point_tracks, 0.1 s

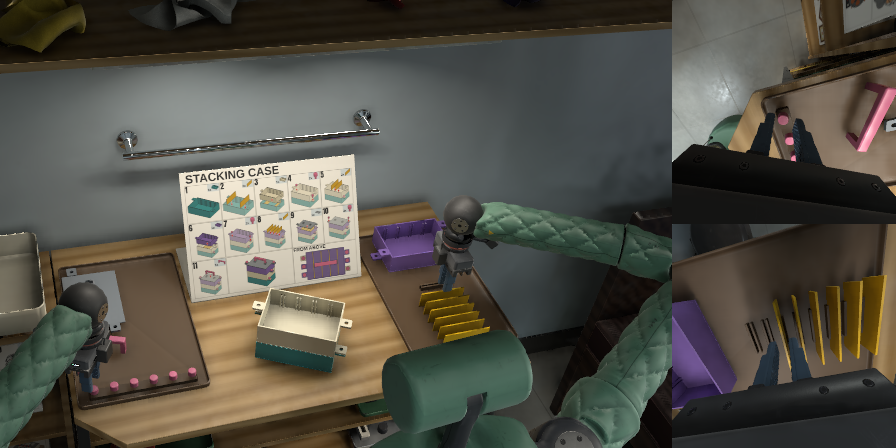R 258 139 2054, -11 76 64, 33 63 -70, 16. L -491 311 1740, -11 77 63, 16 -61 77, 27. Camera 1455, 11 -76 -64
0: (454.4, 243.9, 1.978)
1: (441.2, 276.8, 2.067)
2: (447.5, 287.1, 2.042)
10: (85.6, 337.5, 1.665)
11: (94.1, 369.8, 1.758)
12: (85.2, 387.3, 1.722)

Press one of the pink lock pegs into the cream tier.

0: (454.5, 243.8, 1.978)
1: (441.2, 276.8, 2.067)
2: (447.5, 287.1, 2.042)
10: (86.4, 337.3, 1.665)
11: (94.7, 369.6, 1.759)
12: (85.8, 387.0, 1.723)
